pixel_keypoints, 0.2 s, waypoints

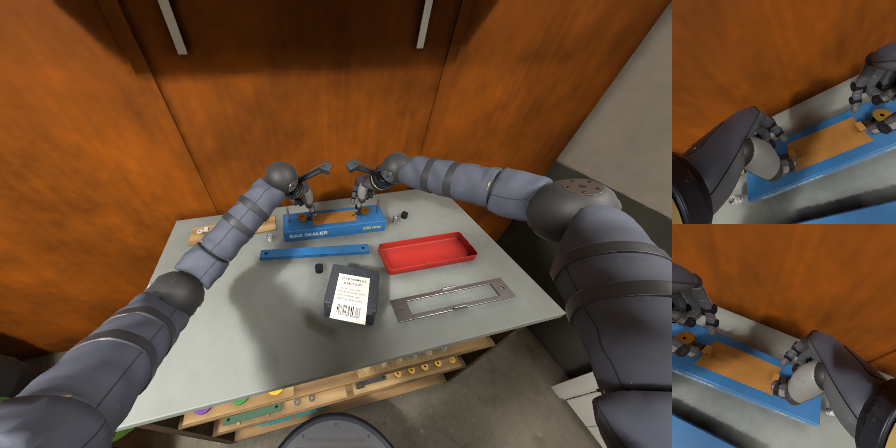R 62 -63 731, -28 73 62, -13 -67 73, 15, tips 15 26 124, 15 68 126, 6 43 75, -10 41 66, -22 39 60. L -73 -48 714, 29 67 69, 20 66 -72, 15, tips 15 -26 124, 15 -68 126, 6 -44 74, -10 -40 66, -22 -39 60. Base. Head 0 43. Camera 547, 0 -73 -68

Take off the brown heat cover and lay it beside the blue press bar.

R530433527518483529517475519t500500500i500500500m500500500r500500500l500500500 L462443528478492520475479529t500500500i500500500m500500501r500500501l500500500 B500500500 E501500
